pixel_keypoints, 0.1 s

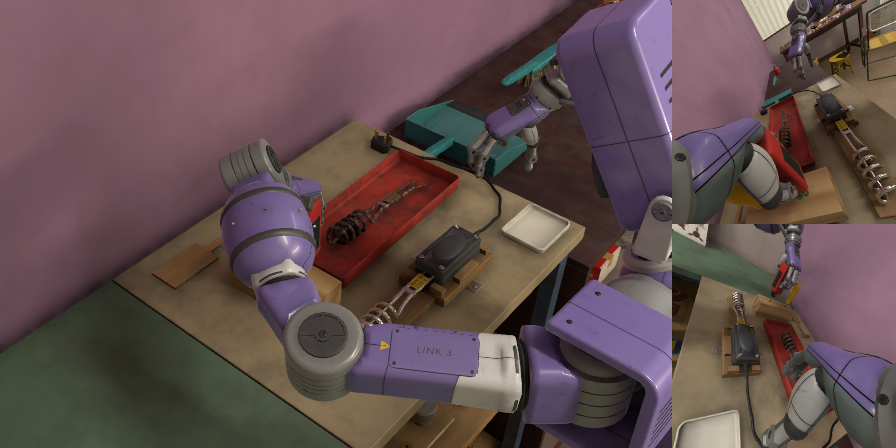R 301 -103 1604, -3 77 64, -98 9 -16, 78, tips 15 0 124, 23 94 126, 6 94 125, -10 40 66. L -49 19 1397, 4 77 63, -43 59 -69, 35, tips 14 -23 124, 20 -73 125, 3 -74 125, -13 -65 121. Base. Camera 1926, 2 -77 -64

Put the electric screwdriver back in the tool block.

R675329500690410500641417500t500500500i500500499m500501500r500500500 L463430503462533507474510499t508445468i500536485m501521492r501504499 B500500500
